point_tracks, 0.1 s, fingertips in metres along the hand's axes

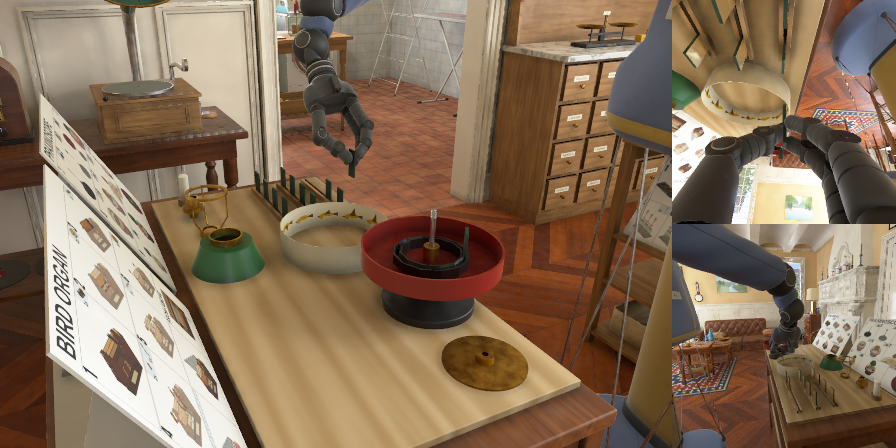R 29 -139 1116, 31 90 -30, 90 -18 39, 0, tips 0 -10 176, 15 10 177, -15 10 177. Camera 493, 0 -91 -42
0: (330.6, 102.1, 1.152)
1: (344.9, 153.4, 1.112)
2: (353.9, 152.1, 1.120)
3 thumb: (0.000, -0.010, 0.176)
4 index: (0.015, 0.010, 0.177)
5 middle: (-0.015, 0.010, 0.177)

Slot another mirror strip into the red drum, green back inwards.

0: (342.9, 105.6, 1.109)
1: (359.0, 158.2, 1.066)
2: (368.3, 156.7, 1.074)
3 thumb: (0.000, 0.018, 0.160)
4 index: (0.015, -0.013, 0.166)
5 middle: (-0.015, -0.011, 0.166)
